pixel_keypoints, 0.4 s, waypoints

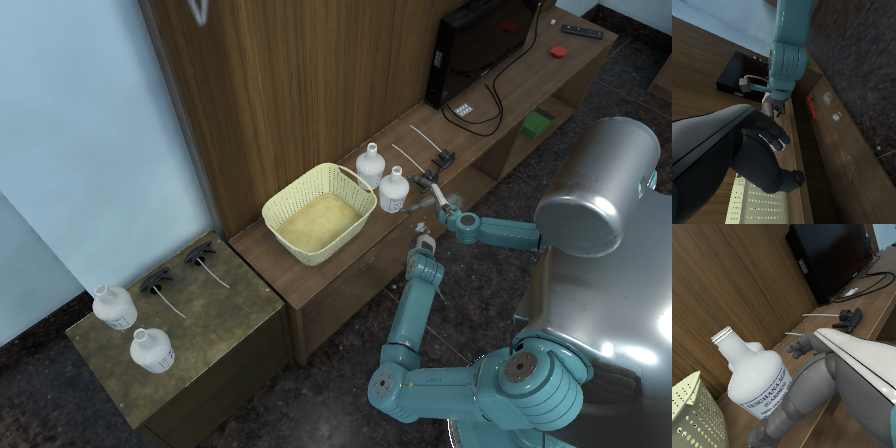R 213 -91 1499, -93 -6 37, 27 -78 56, 96, tips 15 -19 119, 21 112 121, 4 113 122. L 204 85 1342, -31 25 92, -48 79 -38, 43, tips 15 -18 124, 21 -76 125, 4 -76 125. Base. Camera 1225, 1 -57 -82

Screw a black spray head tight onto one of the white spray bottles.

R591455513549472515555434510t500519505i500485505m500482504 L595531500567561499579529501t500500500i500500501m500500500 B500500500
